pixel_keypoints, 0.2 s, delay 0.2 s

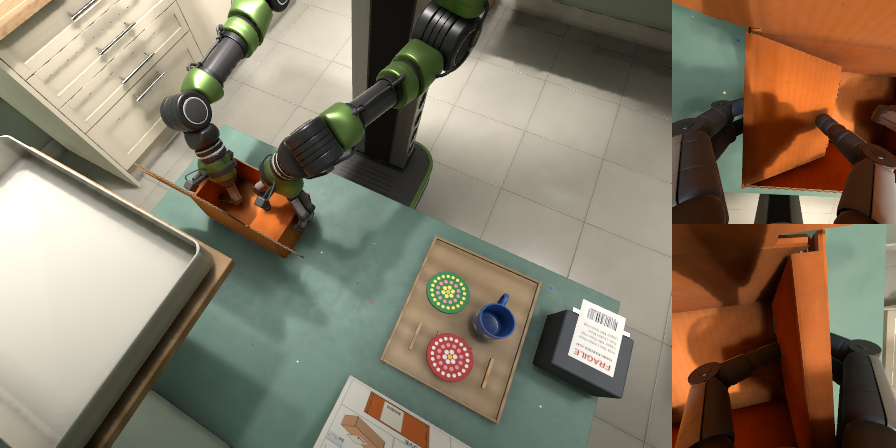R -289 -64 844, -25 52 82, -84 -54 8, 3, tips 0 -9 127, 12 11 129, -12 11 128. L -115 -21 754, -8 61 79, -87 -43 24, 69, tips 0 44 143, 12 -42 144, -12 -42 144. Base. Camera 753, -5 -40 -91

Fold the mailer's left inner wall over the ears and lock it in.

R381413504386462504380458503t500515490i500483488m500490495 L446431503433477502463501504t500499500i500504495m500504496 B500500500
